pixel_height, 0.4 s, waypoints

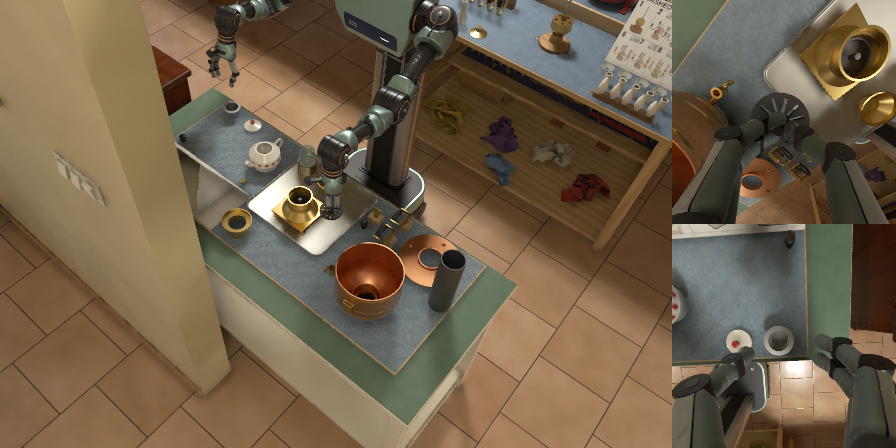R -361 1476 1786, -15 97 -18, -76 0 65, 65, tips 0 -42 145, 12 40 146, -12 40 146. L 36 1451 1180, 0 100 0, -9 0 100, 0, tips 0 8 146, 12 -6 146, -12 -12 147. Base. Camera 1664, 3 80 61, 100 -4 0

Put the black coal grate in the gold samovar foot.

R223077189500500500501t500501500i500500500m500500500 L305189159500501499500t500497499i500501500m500505498 B500500500
